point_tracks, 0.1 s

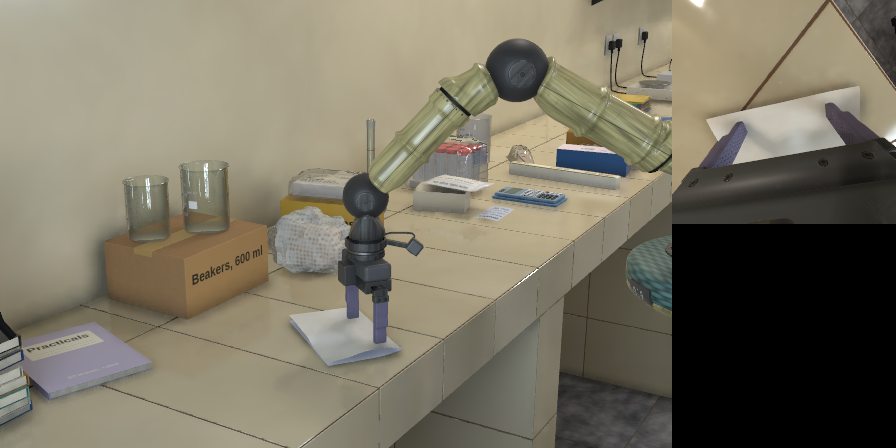R 51 167 1601, 1 96 27, 35 25 -90, 110. Camera 638, -1 -96 -28
0: (364.6, 254.0, 1.568)
1: (350.7, 308.3, 1.659)
2: (379.9, 334.6, 1.542)

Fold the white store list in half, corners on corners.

0: (364.6, 253.1, 1.567)
1: (350.6, 307.4, 1.659)
2: (379.8, 333.8, 1.542)
